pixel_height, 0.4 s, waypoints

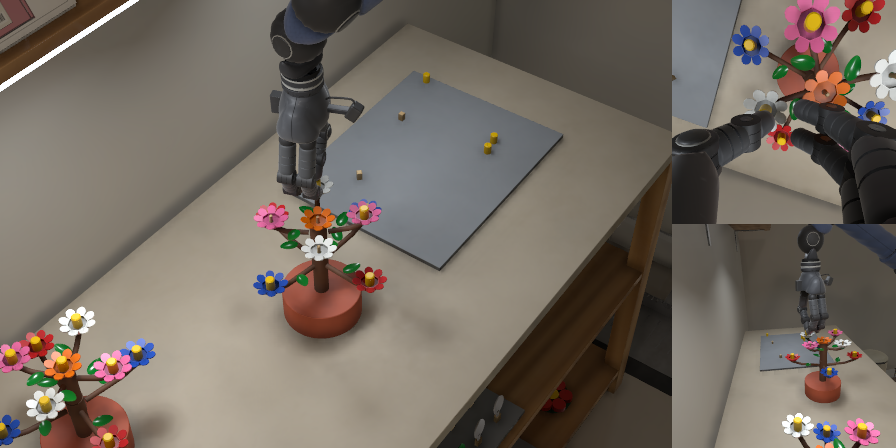R -72 1146 1241, 1 100 1, -31 1 -95, 16, tips 0 -21 178, 15 18 178, -15 18 178. Base. Camera 1390, -2 71 70, 100 3 0

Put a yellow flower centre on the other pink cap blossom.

R322155268499498500502t500500498i500500500m500501500 B500500500
